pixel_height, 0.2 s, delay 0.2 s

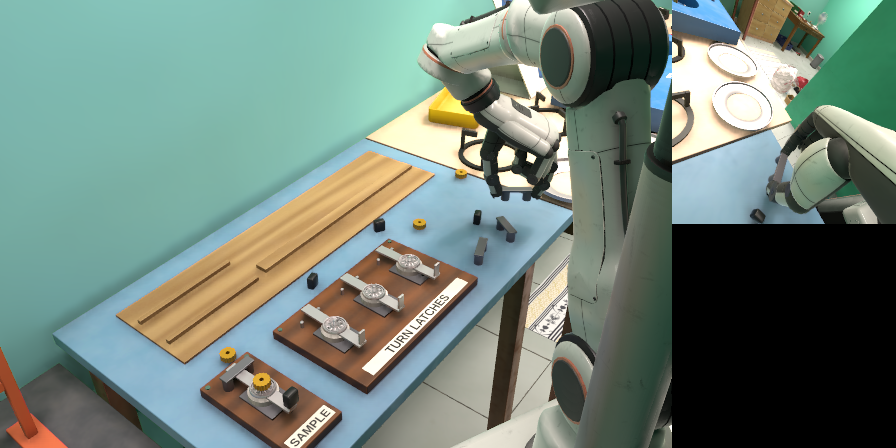R 296 666 1046, 0 100 0, 99 0 -12, 29, tips 21 31 177, 21 100 178, 9 64 89, -15 60 80, -31 59 73. Base. Camera 736, -2 57 82, 100 4 0

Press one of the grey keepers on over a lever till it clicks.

R479194084499467500485t501513498i502487497m500500500r500501500l501500500 B500500500
